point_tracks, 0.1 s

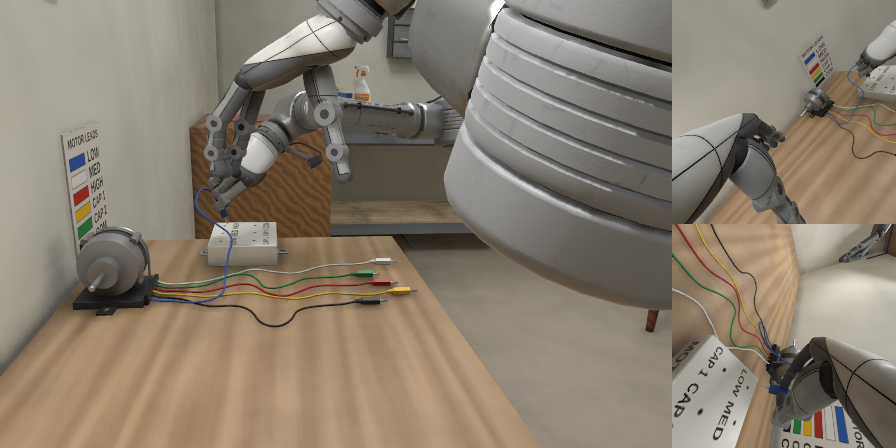R -212 -30 955, -67 69 27, -14 24 -96, 1, tips 18 38 122, 20 62 123, 7 48 69, -11 46 61. L -51 -59 540, -2 96 29, 98 8 -18, 104, tips 9 10 133, 25 -112 135, 6 -113 135, -11 -113 131. Camera 1157, 2 -96 -29
0: (259.3, 157.9, 0.922)
1: (219.6, 205.0, 0.965)
2: (215.5, 207.4, 0.945)
3: (0.018, 0.038, 0.122)
4: (0.020, 0.062, 0.123)
5: (0.007, 0.048, 0.069)
6: (-0.011, 0.046, 0.061)
10: (284.0, 40.6, 0.505)
11: (344.3, 168.3, 0.528)
12: (227.7, 161.4, 0.551)
13: (0.009, 0.010, 0.133)
14: (0.025, -0.112, 0.135)
15: (0.006, -0.113, 0.135)
16: (-0.011, -0.113, 0.131)

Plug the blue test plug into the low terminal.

0: (259.4, 158.0, 0.922)
1: (219.6, 205.2, 0.964)
2: (215.6, 207.5, 0.945)
3: (0.018, 0.041, 0.121)
4: (0.020, 0.060, 0.122)
5: (0.007, 0.048, 0.071)
6: (-0.011, 0.045, 0.064)
10: (284.1, 40.7, 0.505)
11: (344.3, 168.4, 0.528)
12: (227.7, 161.4, 0.551)
